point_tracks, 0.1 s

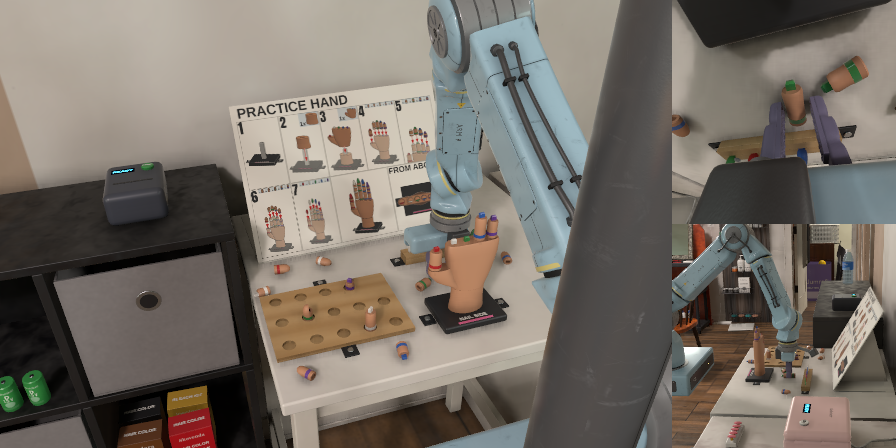R 199 76 1008, 3 86 52, -96 18 -23, 24. Base. Camera 608, -3 -86 -51
0: (450.2, 207.1, 0.946)
1: (456.4, 262.5, 1.014)
2: (434.1, 267.3, 1.003)
base: (0.000, 0.000, 0.000)

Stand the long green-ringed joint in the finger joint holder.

0: (450.1, 210.1, 0.949)
1: (453.8, 265.6, 1.015)
2: (436.5, 269.3, 1.007)
